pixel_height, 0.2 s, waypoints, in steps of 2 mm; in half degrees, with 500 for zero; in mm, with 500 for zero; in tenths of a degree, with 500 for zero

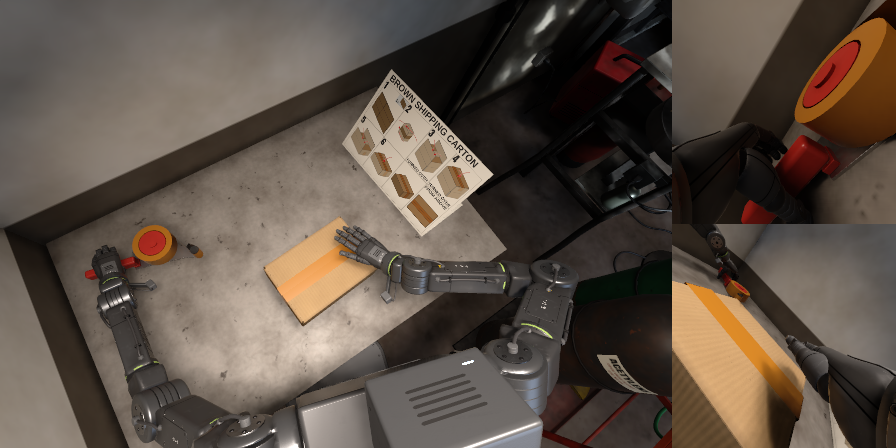R 140 946 253, -21 96 18, -74 -28 61, 25, tips 47 87 62, 22 121 81, 4 129 86, -15 122 82, -34 103 72. L -541 1035 242, -38 90 20, 37 35 -86, 67, tips 11 6 104, 18 -74 106, 3 -74 105, -10 -74 102, -23 -76 91. Base. Camera 1821, 8 94 34, 100 -8 0

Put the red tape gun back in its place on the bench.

R356255438501500501499t499501500i500500500m500500500r500499501l501500500 L112260404501500498506t511504498i500499500m500500500r500499500l500499499 B500500500
